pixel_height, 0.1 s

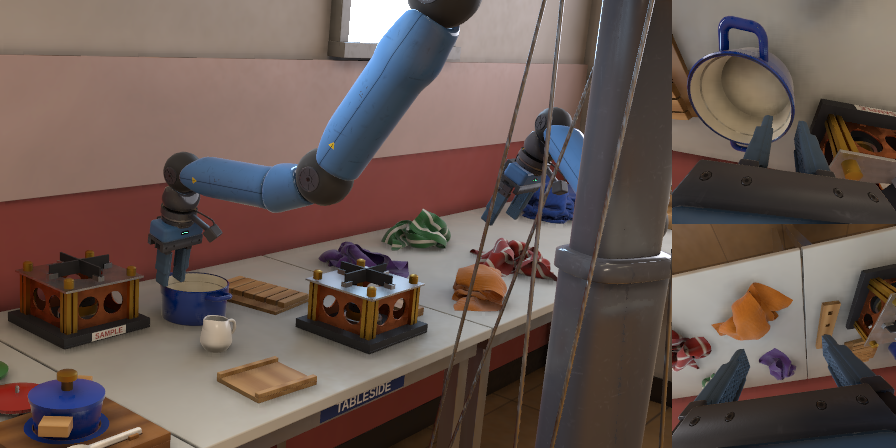R 382 385 1848, -32 91 27, -65 -1 -76, 94. L -289 519 1676, -12 97 19, -67 6 -74, 30. Base. Camera 613, 2 23 97, 100 -7 0

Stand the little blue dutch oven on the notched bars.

R501214228 L169282081499500499500 B500500500
